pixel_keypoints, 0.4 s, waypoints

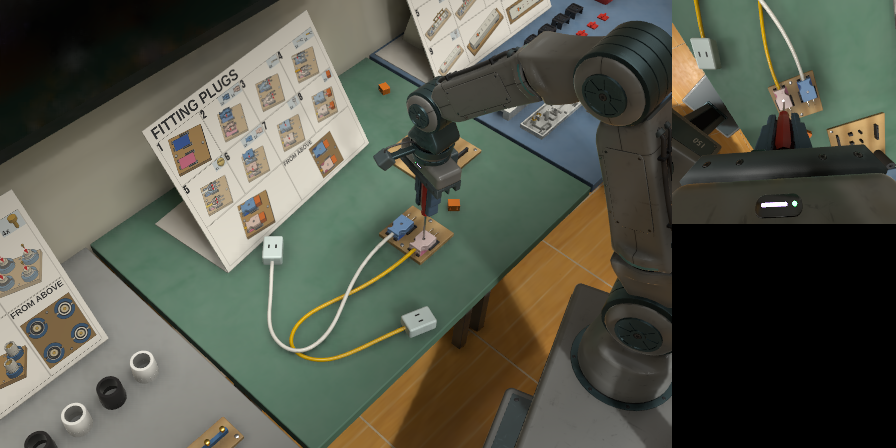R 157 -36 1409, 2 65 76, -49 -65 58, 20. Base. Camera 1932, -2 -65 -76

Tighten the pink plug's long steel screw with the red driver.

R595397501596480502584462499
